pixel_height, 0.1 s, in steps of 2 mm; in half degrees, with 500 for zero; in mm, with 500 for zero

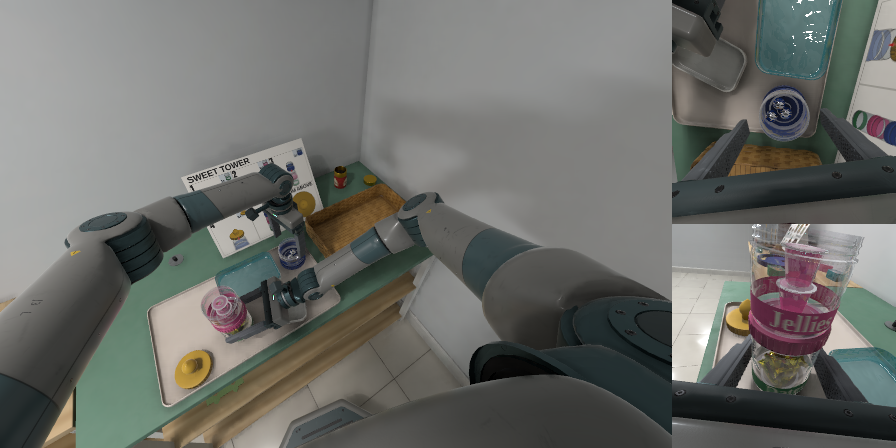R -293 732 267, -89 37 -27, -29 1 96, 82. L -152 680 507, 0 100 0, -74 0 67, 108. Camera 1580, 0 76 65, 100 0 0

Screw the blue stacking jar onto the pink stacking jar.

R230322424500500500490 L290245440
